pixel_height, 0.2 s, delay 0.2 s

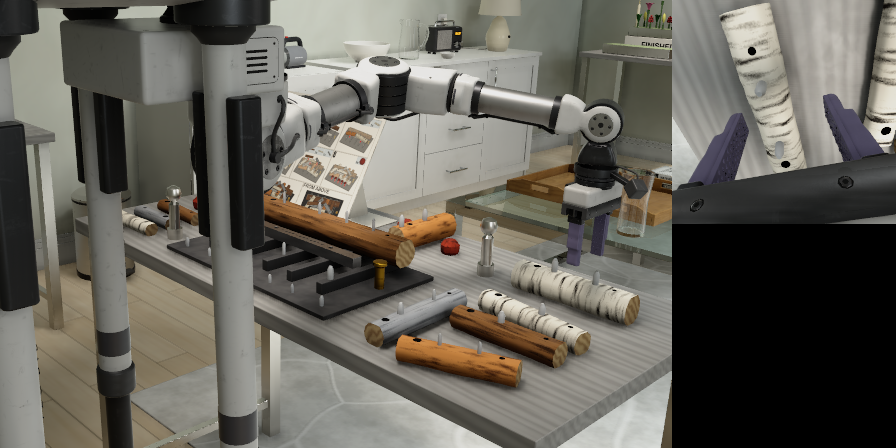R 430 456 1314, 0 100 1, -72 0 -69, 67. Base. Camera 565, 1 30 95, 100 -2 0

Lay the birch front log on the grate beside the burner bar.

R577262081500501500500 B500500500
